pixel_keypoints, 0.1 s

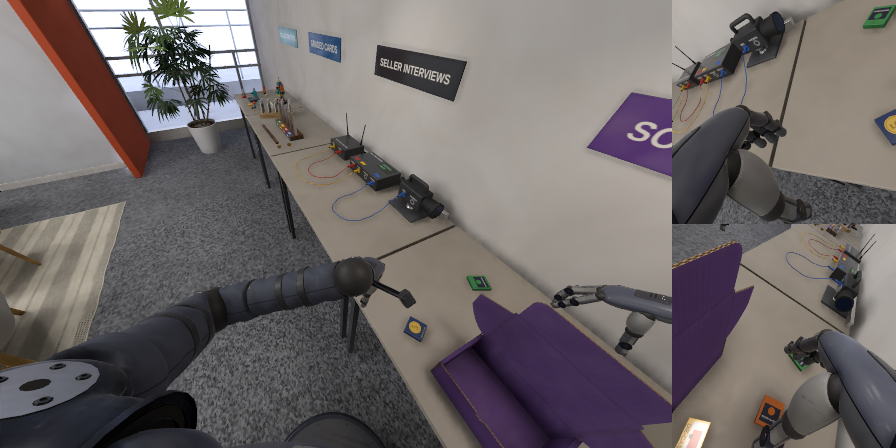R 554 221 493, -16 77 62, -52 -60 61, 96, tips 15 -12 123, 21 106 124, 4 106 125, -13 107 122, -28 104 102. L 96 176 613, 1 71 70, -47 62 -63, 80, tips 15 1 124, 21 -94 126, 4 -94 125, -12 -95 122, -28 -96 107. Base. Camera 727, 0 -72 -69

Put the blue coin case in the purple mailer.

R796638526778717523715648515 L555574523542632523554588519t500500501i500500500m500500500r500500500l500500500 B500500500
